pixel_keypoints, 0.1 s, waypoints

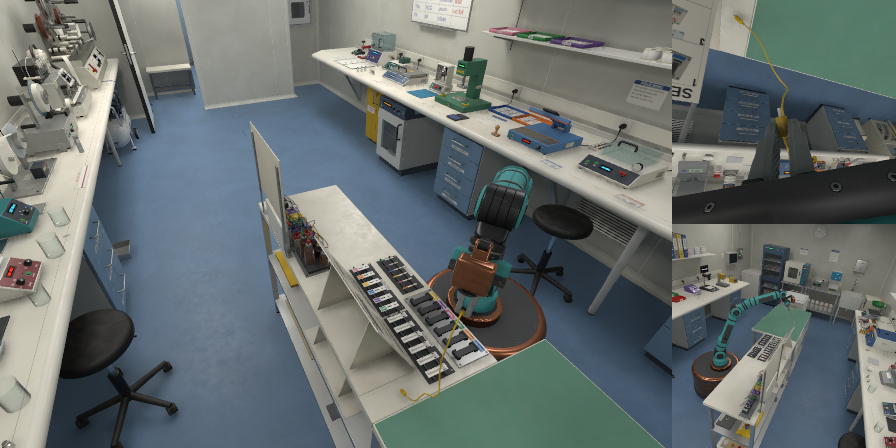R 269 178 744, -27 95 16, 85 31 -43, 10. Camera 981, -1 -81 -59

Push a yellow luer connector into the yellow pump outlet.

R667508444635586429645594431
